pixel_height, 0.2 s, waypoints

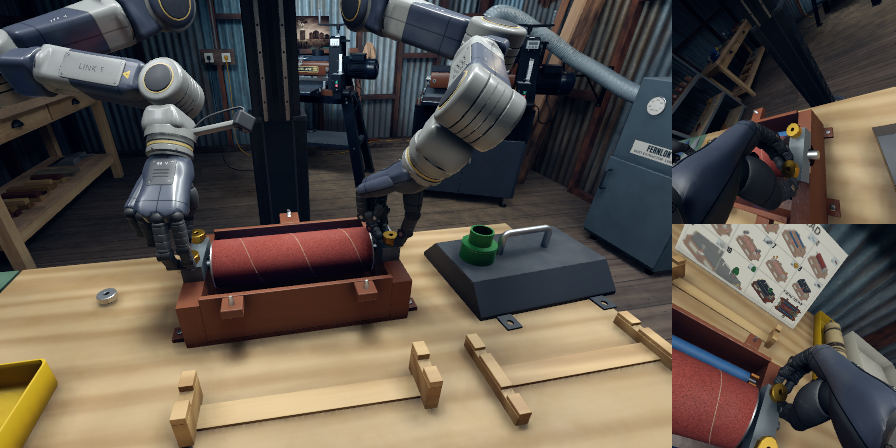R -213 282 418, 0 100 -1, 5 -1 -100, 12, tips 6 34 123, 24 63 126, 6 60 125, -10 43 56, -22 42 51. L 84 278 472, -1 100 0, 65 0 -76, 20, tips 15 -28 124, 24 -64 125, 6 -62 125, -10 -40 65, -21 -39 59. Base. Camera 397, 0 48 88, 100 0 0

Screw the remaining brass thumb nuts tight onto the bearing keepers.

R189254115501499500488t510511498i497487496m500498499r501499500l501499501 L389233119500526499485t500492498i499506498m500503498r500500498l501499497 B501500500
